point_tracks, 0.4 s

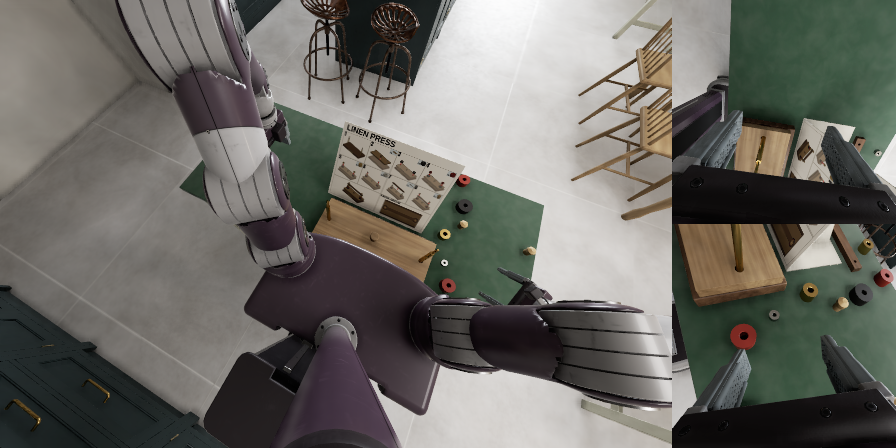R 482 183 684, -30 -28 91, 58 -81 -5, 82. L -177 -215 670, 0 36 93, 44 -84 32, 92. Base. Camera 856, 0 -36 -93
0: (537.1, 307.4, 0.575)
1: (482.5, 296.2, 0.687)
2: (503.4, 269.6, 0.681)
10: (263.8, 119.6, 0.558)
11: (285.3, 137.8, 0.688)
12: (265.7, 165.4, 0.652)
base: (0.000, 0.000, 0.000)

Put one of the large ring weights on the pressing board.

0: (536.7, 321.5, 0.579)
1: (482.7, 301.6, 0.691)
2: (510.5, 282.4, 0.686)
10: (263.9, 119.5, 0.558)
11: (285.3, 137.8, 0.688)
12: (265.6, 165.4, 0.652)
